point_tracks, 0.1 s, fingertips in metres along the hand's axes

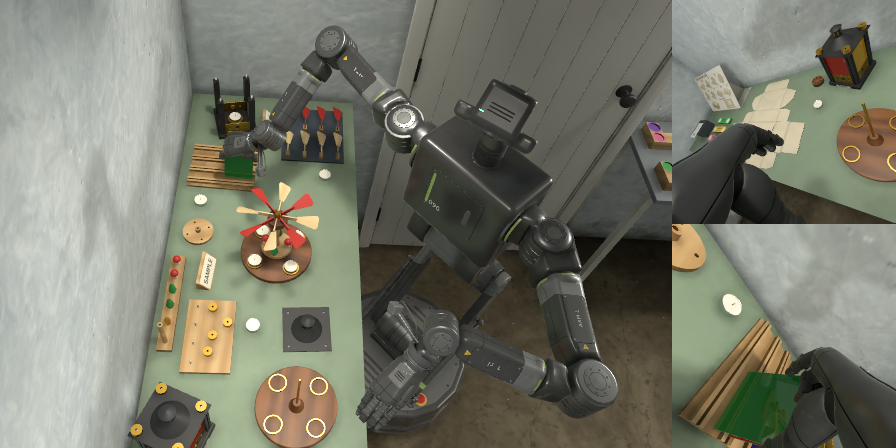R -306 -205 1871, -8 20 98, -99 -8 -7, 61, tips 15 -6 124, 15 96 125, 6 43 74, -10 40 66, -21 39 59. L 96 364 1272, -10 57 81, 74 -51 45, 96, tips 15 12 123, 21 -106 124, 4 -106 125, -13 -107 122, -28 -104 102. Base. Camera 1521, 10 -57 -81
0: (234.0, 145.0, 1.754)
1: (250.2, 158.4, 1.874)
2: (224.1, 156.2, 1.869)
3 thumb: (0.015, -0.006, 0.124)
4 index: (0.015, 0.096, 0.125)
5 middle: (0.006, 0.043, 0.074)
6 ring: (-0.010, 0.040, 0.066)
7 little: (-0.021, 0.039, 0.059)
10: (390.2, 373.9, 1.174)
11: (399.2, 377.5, 1.298)
12: (360.8, 412.3, 1.246)
13 thumb: (0.015, 0.012, 0.123)
14 index: (0.021, -0.106, 0.124)
15 middle: (0.004, -0.106, 0.125)
16 ring: (-0.013, -0.107, 0.122)
17 little: (-0.028, -0.104, 0.102)
base: (0.000, 0.000, 0.000)

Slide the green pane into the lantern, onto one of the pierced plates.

0: (234.0, 144.8, 1.754)
1: (248.0, 158.1, 1.874)
2: (226.5, 156.3, 1.869)
3 thumb: (0.015, -0.003, 0.126)
4 index: (0.015, 0.092, 0.127)
5 middle: (0.006, 0.043, 0.072)
6 ring: (-0.010, 0.040, 0.065)
7 little: (-0.021, 0.039, 0.058)
